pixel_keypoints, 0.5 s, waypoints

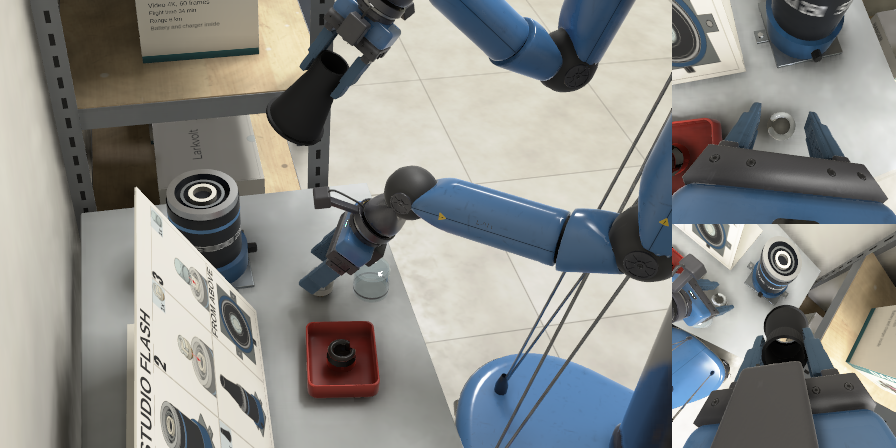R -17 -219 1339, -57 67 48, -73 -68 8, 52. L -30 67 1392, -60 49 63, 23 -64 73, 62. Camera 1029, 3 -74 -67

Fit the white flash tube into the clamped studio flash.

R535183500504299500472257499 L527519507483560497476588518
